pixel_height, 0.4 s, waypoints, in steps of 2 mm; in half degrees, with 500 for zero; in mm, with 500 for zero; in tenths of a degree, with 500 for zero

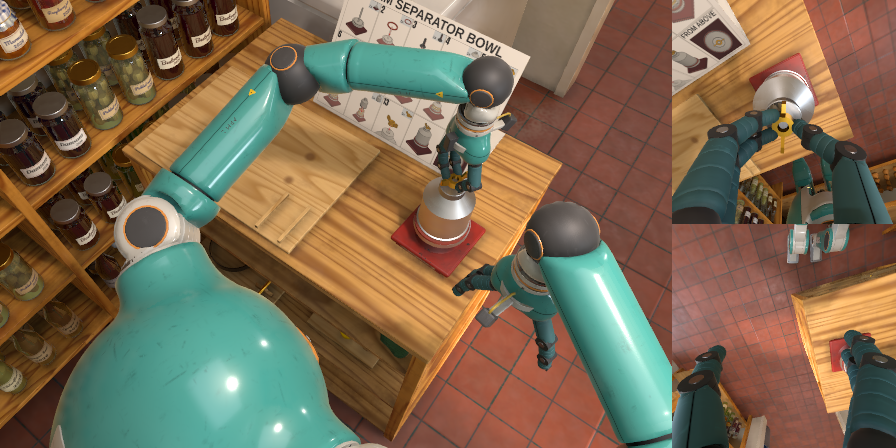R 236 739 296, 0 100 0, -64 0 77, 126, tips 0 -75 146, 12 74 147, -12 74 147. L 215 807 592, 0 100 2, 37 2 -93, 13, tips 0 17 146, 12 -13 147, -12 -14 146. Base. Camera 1814, 0 85 52, 100 0 0

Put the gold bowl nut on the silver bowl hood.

R503320538 L455176504500501500503t500503500i500498500m500498500 B500500500
